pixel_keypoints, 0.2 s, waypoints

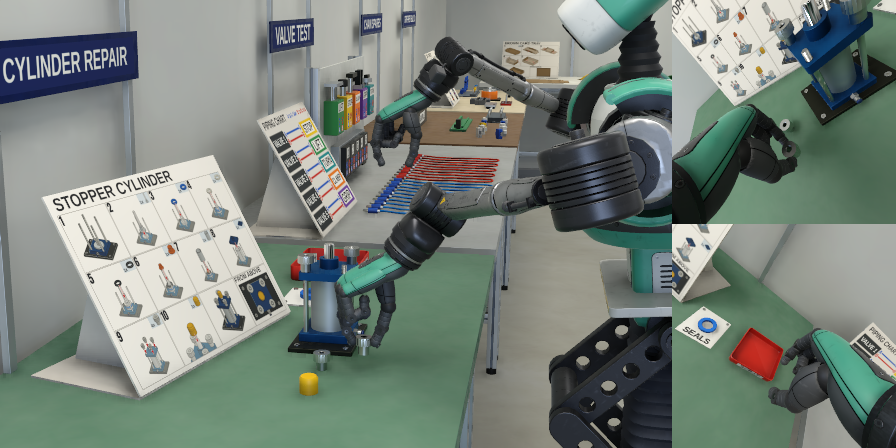R 112 -122 1887, 0 98 22, -98 -5 21, 23, tips 15 20 124, 15 73 125, 6 44 75, -10 40 66, -22 39 60. L 39 162 1425, -1 98 22, 98 5 -19, 9, tips 16 -30 125, 15 -63 125, 7 -45 62, -10 -43 56, -22 -41 51. Base. Camera 525, 0 -98 -22

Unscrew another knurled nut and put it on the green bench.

R559308500568403500547402499t500500500i500499500m501500500r500500500l500500500 L526566503532687504519686502t501488497i502513496m500500500r500501500l500500500 B500500500
